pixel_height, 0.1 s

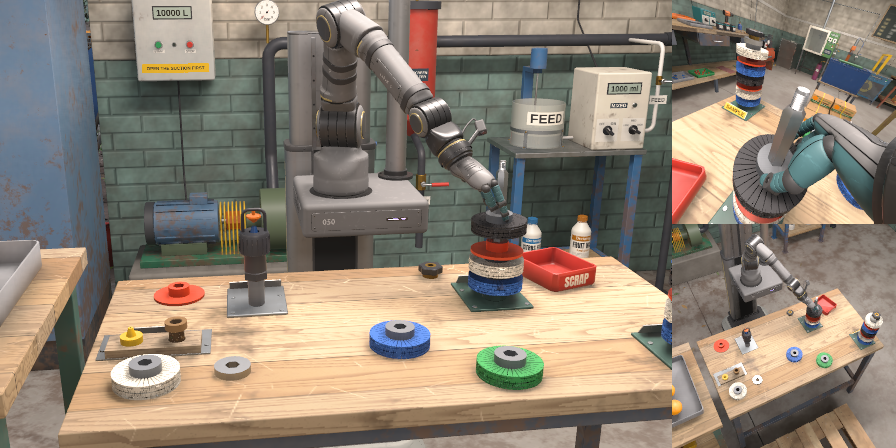R 295 384 1288, 47 88 9, 19 0 -98, 29, tips 13 10 104, 14 65 106, 5 38 52. Base. Camera 559, 0 30 95, 100 0 0

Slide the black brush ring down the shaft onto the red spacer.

R497221155500500500486t500504500i500495500m500500500 B500500500
